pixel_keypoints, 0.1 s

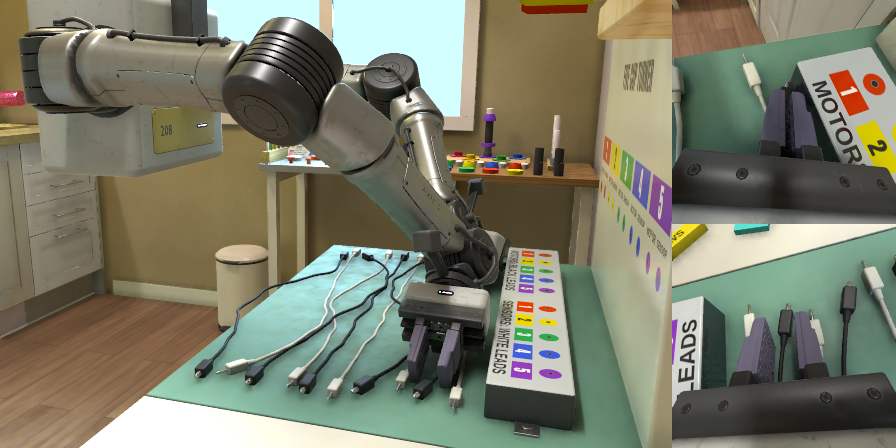R 102 154 683, -34 62 -71, -93 -9 36, 22. L 271 60 1090, 60 29 75, 74 15 -65, 4. Base. Camera 323, 1 -98 -22

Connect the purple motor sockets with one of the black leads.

R613599496610720496572710496 L622516499657547503647544500 B500500500
